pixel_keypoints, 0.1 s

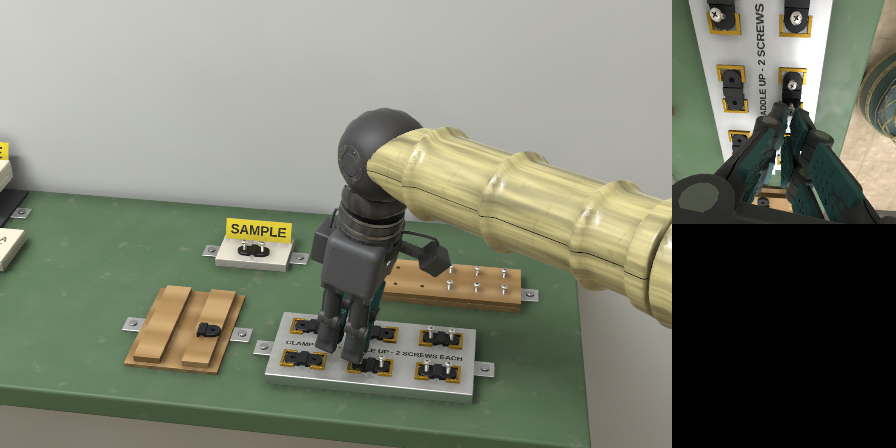R 9 120 1085, -16 80 58, -39 49 -78, 7. Camera 1533, 0 -84 -54

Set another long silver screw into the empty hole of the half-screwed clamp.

R527536499519655501503669508
